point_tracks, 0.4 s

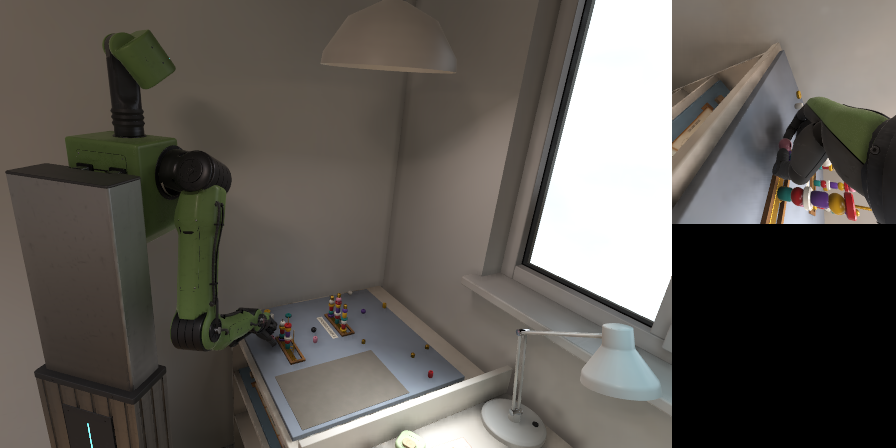R -209 389 1364, 49 72 50, -35 -36 87, 6, tips 18 31 106, 18 60 108, 6 44 71, -10 40 63. Base. Camera 1624, 7 -94 -33
0: (252.1, 317.0, 1.304)
1: (273.9, 340.9, 1.352)
2: (272.2, 336.2, 1.375)
3: (0.018, 0.031, 0.106)
4: (0.018, 0.060, 0.108)
5: (0.006, 0.044, 0.071)
6: (-0.010, 0.040, 0.063)
base: (0.000, 0.000, 0.000)

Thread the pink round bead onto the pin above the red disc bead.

0: (250.6, 311.3, 1.227)
1: (273.5, 336.4, 1.277)
2: (271.8, 332.9, 1.295)
3: (0.018, 0.034, 0.106)
4: (0.019, 0.055, 0.107)
5: (0.006, 0.044, 0.068)
6: (-0.010, 0.040, 0.060)
